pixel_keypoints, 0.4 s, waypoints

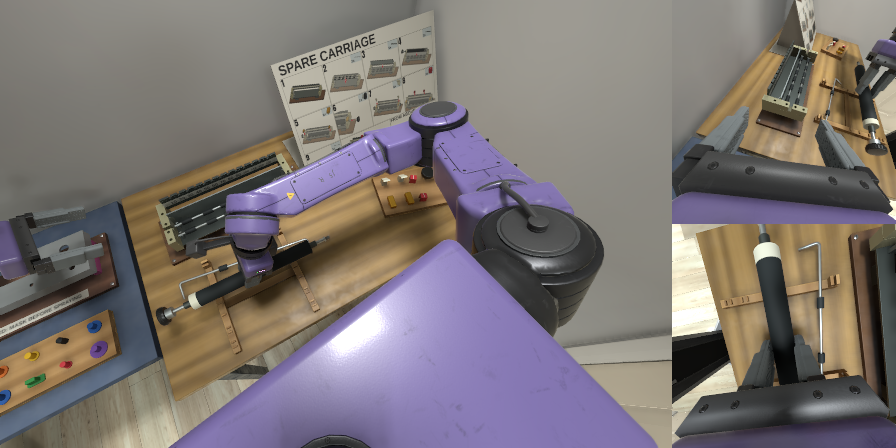R -181 103 619, -26 55 79, -47 -79 40, 30. L -489 15 584, 67 -26 69, 63 69 -35, 94. Base. Head -36 63. Camera 1498, 0 -46 -89

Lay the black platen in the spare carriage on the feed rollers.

R404443472405504490401492470 L162540499 B500500500
